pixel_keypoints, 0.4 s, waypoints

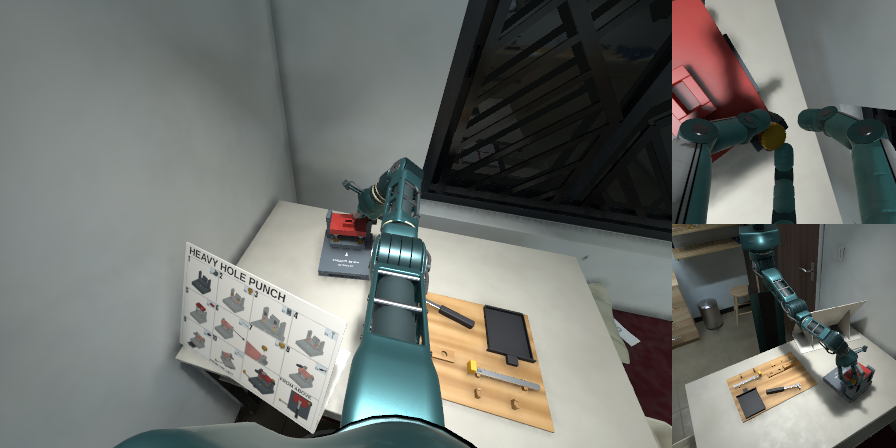R 111 -42 863, 3 19 98, 89 -46 6, 30, tips 0 -23 152, 20 12 152, -20 12 153. Base. Head 34 46. Camera 742, 0 -70 -71

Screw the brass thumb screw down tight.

R536464501527484501539475500t500501500i494497500m501500499 B500500500
